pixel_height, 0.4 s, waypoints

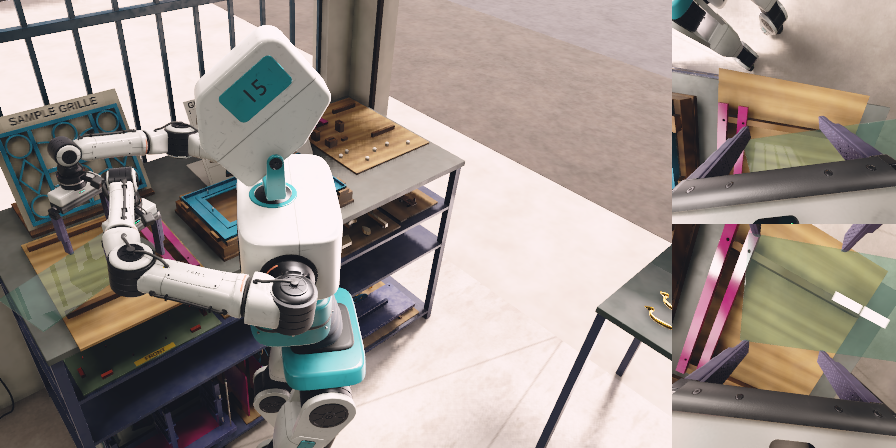R -618 1004 1204, 3 100 -1, -54 1 -84, 127. L -460 1009 1102, -2 100 2, -54 1 -84, 127. Base. Camera 1123, 3 61 79, 100 -4 0

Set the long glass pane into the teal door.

R093237118496497495499 L134260119503502507499 B500500499
